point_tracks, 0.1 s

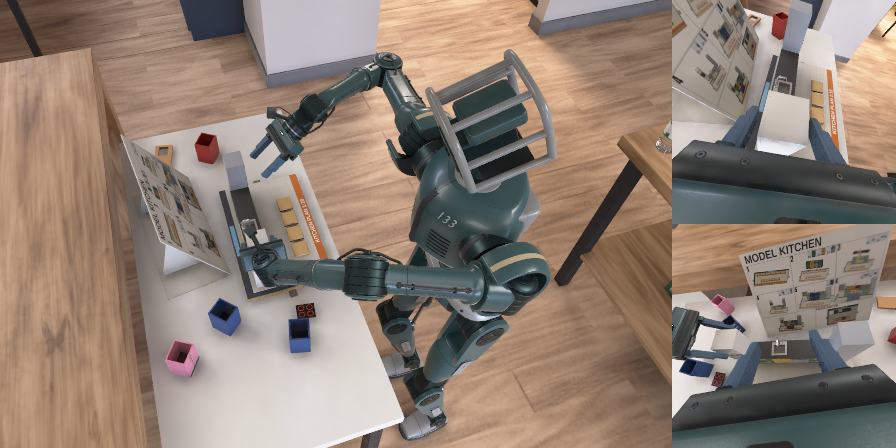R -203 -162 1499, -70 66 28, -47 -72 51, 68. L -206 52 1481, -26 -27 93, 95 -25 19, 68. Base. Camera 1411, 2 -60 -80
0: (289.9, 131.6, 1.466)
1: (266.2, 173.8, 1.477)
2: (253.3, 152.2, 1.522)
10: (263.8, 257.4, 1.370)
11: (273.4, 238.5, 1.489)
12: (241.2, 247.0, 1.472)
base: (0.000, 0.000, 0.000)

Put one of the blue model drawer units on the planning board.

0: (290.0, 131.6, 1.466)
1: (266.3, 173.8, 1.477)
2: (253.4, 152.2, 1.522)
10: (264.3, 256.8, 1.338)
11: (274.1, 237.5, 1.458)
12: (241.2, 246.1, 1.441)
